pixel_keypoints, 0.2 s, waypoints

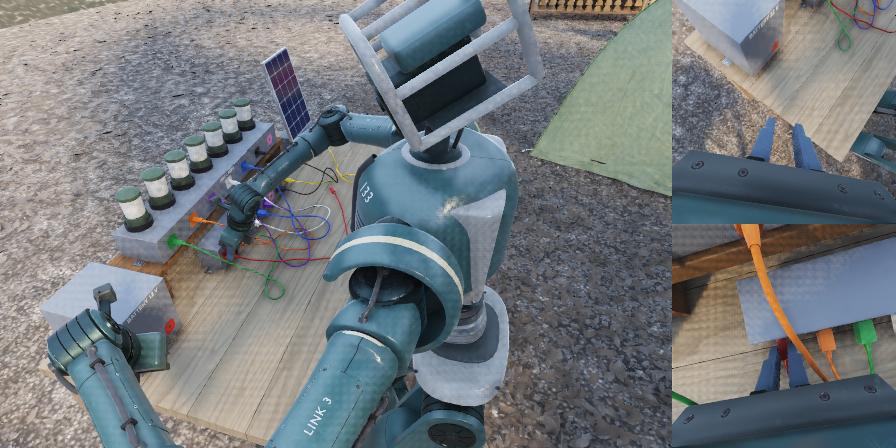R -282 80 1186, -31 68 67, 31 -59 74, 12. L -299 226 699, -3 42 91, 99 -11 8, 25. Base. Camera 813, -5 -79 -61

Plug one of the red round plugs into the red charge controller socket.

R400497503391544507394537499 L282691502327705501299711501 B500500500
